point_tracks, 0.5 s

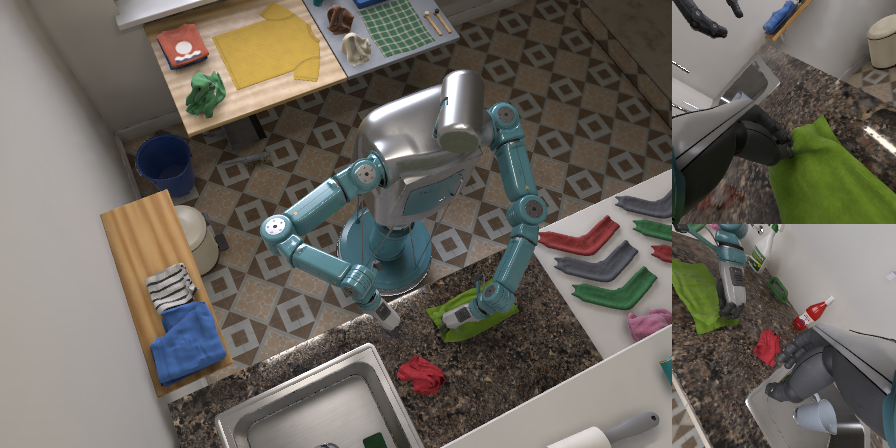R 137 281 1450, -3 40 92, 73 64 -26, 36, tips 15 21 125, 21 72 125, 4 73 125. L 354 313 1610, -4 39 92, 90 -37 20, 0, tips 13 -43 124, 21 -49 125, 4 -50 125. Base. Camera 2539, 3 -40 -92
0: (388.2, 311.4, 1.340)
1: (375.7, 314.7, 1.457)
2: (390.5, 328.2, 1.443)
3: (0.015, 0.021, 0.125)
4: (0.021, 0.072, 0.125)
5: (0.004, 0.073, 0.125)
10: (456.5, 312.9, 1.500)
11: (449.3, 320.3, 1.612)
12: (443.9, 323.0, 1.608)
13: (0.013, -0.043, 0.124)
14: (0.021, -0.049, 0.125)
15: (0.004, -0.050, 0.125)
base: (0.000, 0.000, 0.000)

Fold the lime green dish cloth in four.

0: (388.1, 311.5, 1.340)
1: (375.7, 314.8, 1.457)
2: (390.4, 328.2, 1.443)
4: (0.021, 0.072, 0.126)
10: (450.2, 316.1, 1.511)
11: (446.0, 322.2, 1.623)
12: (440.4, 324.9, 1.621)
13: (0.022, -0.087, 0.094)
14: (0.017, -0.019, 0.106)
15: (0.005, -0.035, 0.115)
